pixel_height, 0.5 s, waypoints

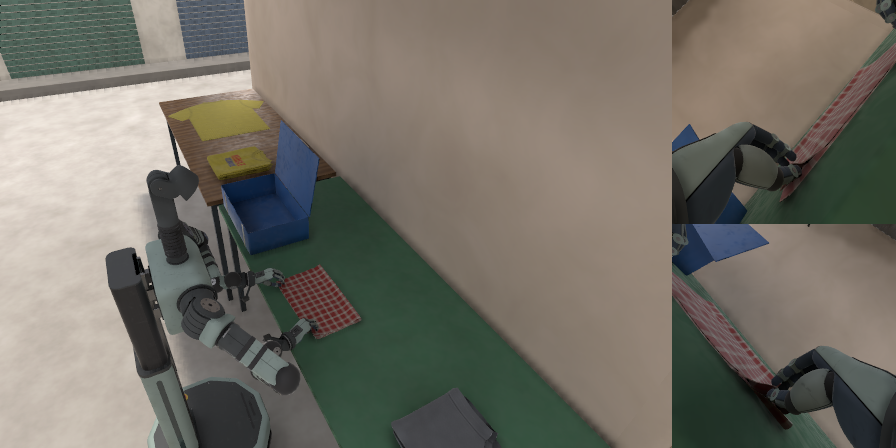R -72 1301 1095, 51 69 52, 48 -72 49, 4, tips 12 31 105, 17 48 106, 3 48 105, -11 47 102. L -212 1308 1340, 70 69 19, -66 73 -18, 6, tips 13 -30 105, 18 -48 105, 3 -49 105, -11 -47 102. Base. Camera 1330, 1 59 80, 100 -2 0

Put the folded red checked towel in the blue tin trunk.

R309327032500500500506t500496500i500504500m500504500r500505500 L279282025500500500506t500504500i500496500m500496500r500494500 B500500500
